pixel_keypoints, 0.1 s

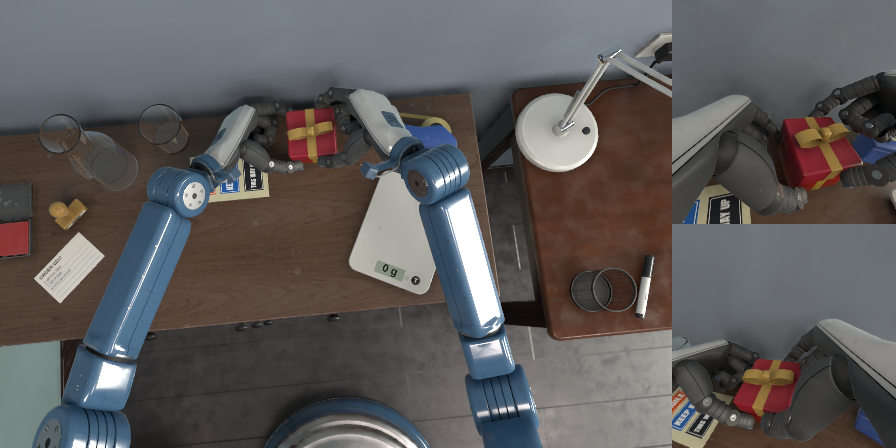R -24 -178 1030, -66 11 74, -7 -99 8, 59, tips 21 14 177, 22 124 178, 9 64 89, -14 60 80, -31 60 72. L -89 -172 1085, 75 4 66, 8 98 -16, 54, tips 22 -16 177, 22 -119 178, 9 -63 89, -14 -61 79, -31 -59 72. Camera 1069, 0 -16 -99

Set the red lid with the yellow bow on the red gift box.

R531339505489386505487339504t501510500i500490500m500499500r500500500l501500500 L407361500458396501455355499t501490500i501510500m500500500r499500500l501500500
